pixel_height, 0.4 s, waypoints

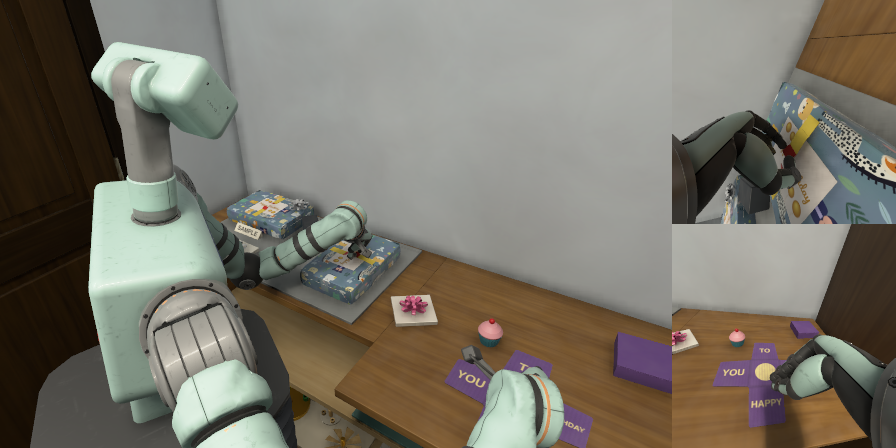R 238 590 476, -23 83 51, 92 0 40, 0, tips 10 33 104, 18 39 104, 3 41 105. L 20 683 1007, -28 94 21, -60 0 -80, 6, tips 14 -25 90, 15 -51 92, 6 -37 57. Base. Camera 750, -3 50 86, 100 5 0

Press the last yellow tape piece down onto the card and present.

R504388160500500500501t501503499i500502500m500499500 L355256060492502490498t500499499i500502499m500500500 B500500500
